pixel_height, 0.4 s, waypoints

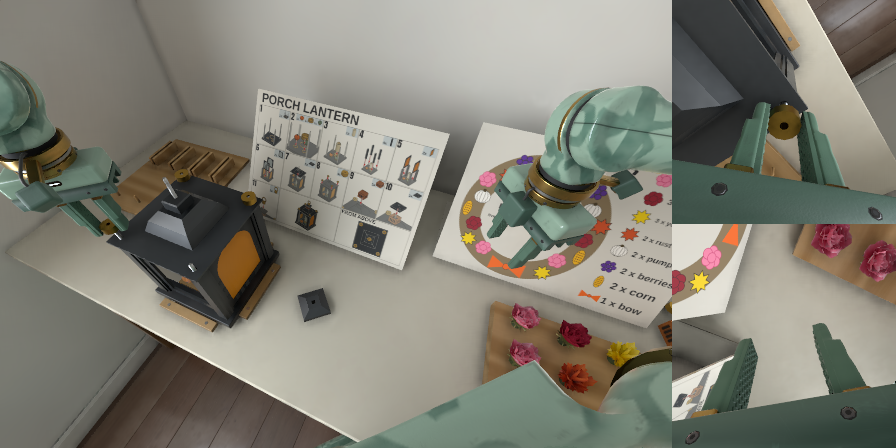R 268 378 262, 0 100 0, 23 0 -97, 48. L -357 357 288, 1 100 -1, -95 1 -31, 25. Base. Head -20 51. Camera 579, 0 78 63, 100 0 0

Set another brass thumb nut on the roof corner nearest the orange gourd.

R506245201 L112228211500500500487 B500500500 E501500
